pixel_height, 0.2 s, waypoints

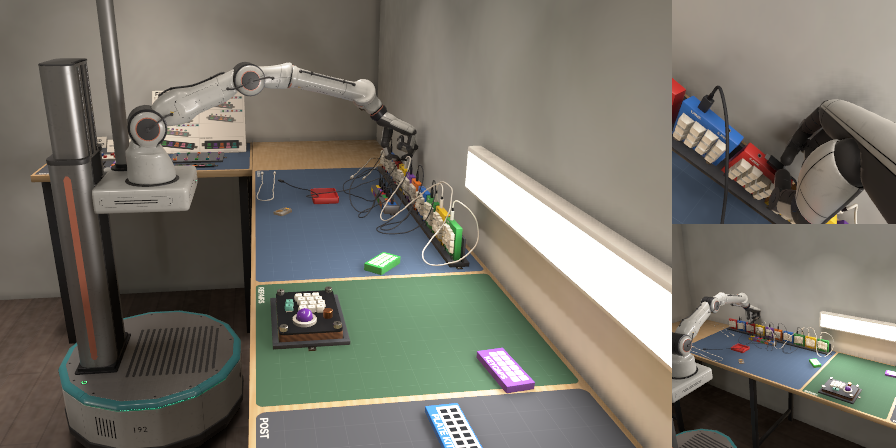R 242 556 2162, 7 100 -7, 98 -5 20, 0, tips 24 52 155, 26 82 157, 9 65 88, -14 62 79, -32 59 72. Base. Camera 659, 0 35 94, 100 -1 0

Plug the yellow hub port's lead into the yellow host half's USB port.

R399161103505500501501t500499500i500500500m500499503r500500501l500500501 B500500500
